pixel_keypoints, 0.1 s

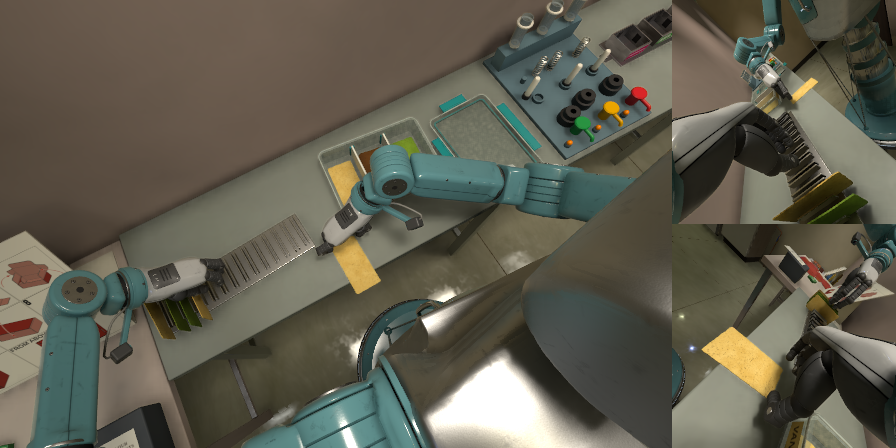R 19 39 792, 6 33 94, -88 46 -10, 35, tips 15 12 112, 16 82 112, 6 43 74. L -236 113 705, 15 26 95, -84 55 -2, 14, tips 15 -33 125, 21 -61 126, 4 -61 125. Base. Camera 786, -5 -33 -94

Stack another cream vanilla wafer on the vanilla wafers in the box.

R505498500520516500495536499t500500500i500500501m500500500 L322576505345602500364585505t500500500i500499500m500500500 B500500500
